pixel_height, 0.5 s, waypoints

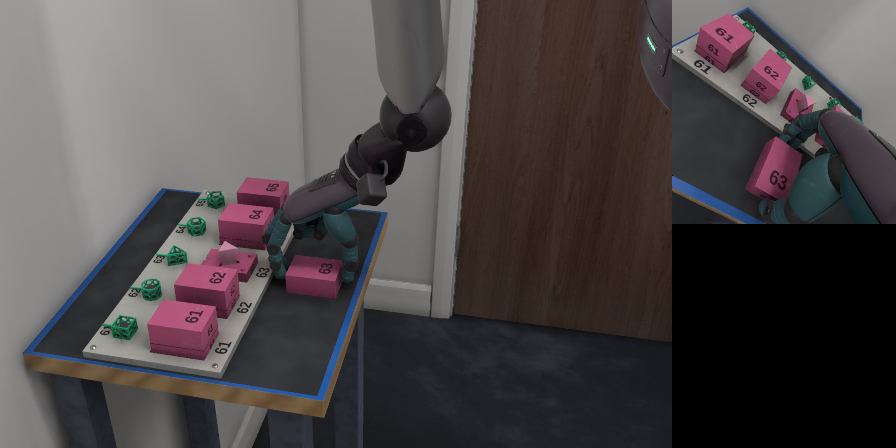R -34 557 786, 0 100 0, -97 0 23, 66, tips 15 6 124, 24 87 125, 6 87 125, -10 40 66, -22 39 60. Base. Camera 572, -1 53 85, 100 1 0

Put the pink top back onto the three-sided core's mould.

R312269012500500500479t500507500i500494500m500494499r500500499l500500500
